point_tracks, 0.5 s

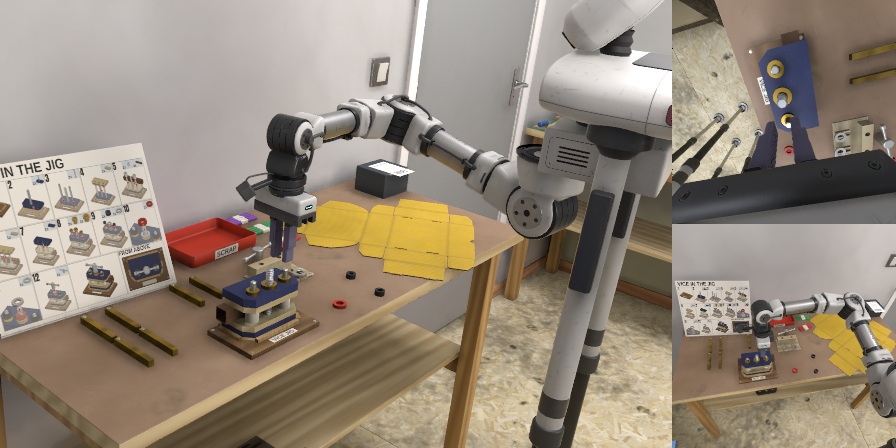R -99 52 1383, -9 92 37, -76 -30 58, 19. Base. Camera 1547, 9 -93 -37
0: (285.0, 190.1, 1.338)
1: (288.6, 255.0, 1.372)
2: (273.3, 248.1, 1.394)
base: (0.000, 0.000, 0.000)

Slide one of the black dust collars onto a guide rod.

0: (332.9, 200.5, 1.426)
1: (338.6, 262.7, 1.455)
2: (317.0, 253.3, 1.487)
